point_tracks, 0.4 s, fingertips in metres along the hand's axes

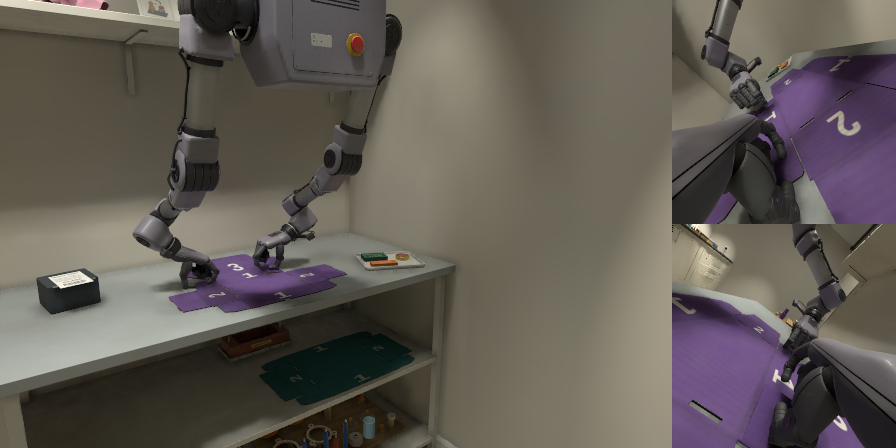R -235 148 1454, -29 96 -2, -75 -24 -61, 15, tips 16 26 108, 23 68 110, 5 44 74, -11 40 66, -27 38 60. L -402 187 1335, 10 96 27, -80 24 -55, 17, tips 15 -23 108, 23 -68 109, 5 -44 74, -11 -40 66, -27 -37 60. Base. Camera 461, 0 -98 -21
0: (273.7, 233.3, 1.456)
1: (267.4, 269.5, 1.465)
2: (258.2, 267.6, 1.443)
3 thumb: (0.016, 0.026, 0.108)
4 index: (0.023, 0.068, 0.110)
5 middle: (0.005, 0.044, 0.074)
6 ring: (-0.011, 0.040, 0.066)
7 little: (-0.027, 0.038, 0.060)
10: (193.0, 247.8, 1.302)
11: (194.4, 287.6, 1.325)
12: (206.5, 283.6, 1.345)
13 thumb: (0.015, -0.023, 0.108)
14 index: (0.023, -0.068, 0.109)
15 middle: (0.005, -0.044, 0.074)
16 ring: (-0.011, -0.040, 0.066)
17 little: (-0.027, -0.037, 0.060)
base: (0.000, 0.000, 0.000)

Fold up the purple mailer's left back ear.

0: (274.1, 234.4, 1.456)
1: (268.3, 270.7, 1.466)
2: (257.6, 268.4, 1.441)
3 thumb: (0.013, 0.020, 0.111)
6 ring: (-0.011, 0.040, 0.065)
7 little: (-0.027, 0.038, 0.059)
10: (194.1, 243.7, 1.301)
11: (195.8, 283.5, 1.324)
12: (207.2, 279.9, 1.343)
13 thumb: (0.016, -0.026, 0.108)
15 middle: (0.005, -0.044, 0.075)
16 ring: (-0.011, -0.040, 0.067)
17 little: (-0.027, -0.038, 0.059)
